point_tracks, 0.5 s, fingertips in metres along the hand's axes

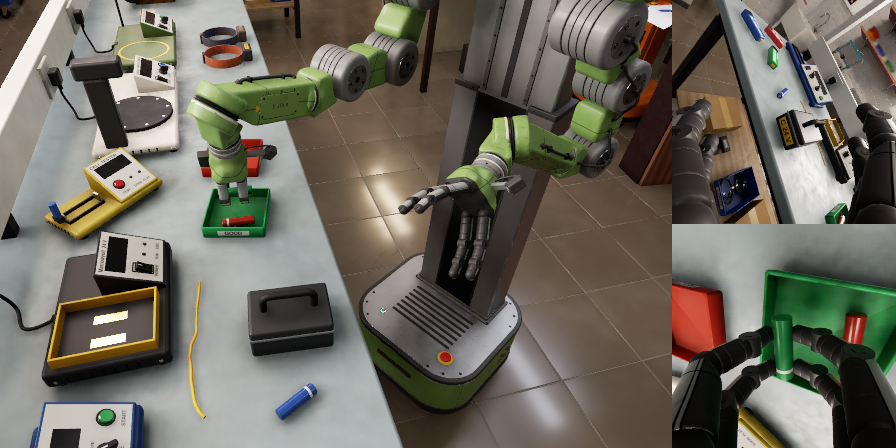R -208 -70 999, -7 46 88, 16 88 -45, 13, tips 18 -15 146, 18 14 146, -18 15 146, -18 -14 146. L 164 26 768, -59 71 -39, -61 -71 -36, 126, tips 18 74 147, 18 -74 147, -18 -74 147, -18 74 147. Camera 664, 1 -75 -67
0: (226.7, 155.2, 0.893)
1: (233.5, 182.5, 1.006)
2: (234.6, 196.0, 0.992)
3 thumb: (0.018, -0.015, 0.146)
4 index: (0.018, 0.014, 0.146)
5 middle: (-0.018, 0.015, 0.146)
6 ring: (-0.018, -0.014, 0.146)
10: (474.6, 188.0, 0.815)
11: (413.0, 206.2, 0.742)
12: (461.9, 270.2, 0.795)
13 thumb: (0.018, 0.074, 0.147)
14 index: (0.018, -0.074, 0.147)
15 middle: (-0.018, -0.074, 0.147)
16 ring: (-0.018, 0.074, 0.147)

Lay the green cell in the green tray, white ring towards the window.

0: (228.5, 168.0, 0.910)
1: (235.2, 196.1, 1.021)
2: (235.9, 204.3, 1.012)
3 thumb: (0.018, -0.009, 0.144)
4 index: (0.018, 0.006, 0.144)
5 middle: (-0.018, 0.007, 0.144)
6 ring: (-0.018, -0.006, 0.143)
10: (474.5, 188.1, 0.815)
11: (412.9, 206.2, 0.742)
12: (461.8, 270.2, 0.795)
